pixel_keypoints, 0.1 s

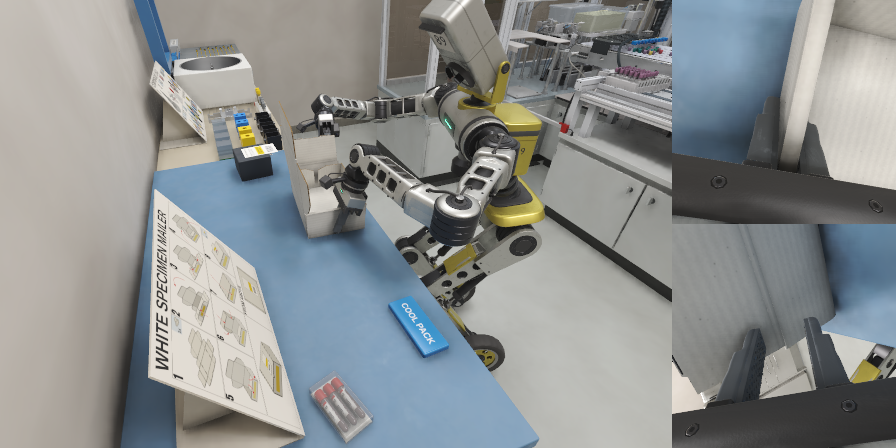R -22 -227 1200, 13 90 -42, -4 43 90, 33. L 2 5 1001, -33 81 49, -26 -57 78, 9. Base. Camera 1399, -3 -81 -59

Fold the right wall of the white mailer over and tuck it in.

R483356497491382478489410502 L516449505499502500501508507 B500500500
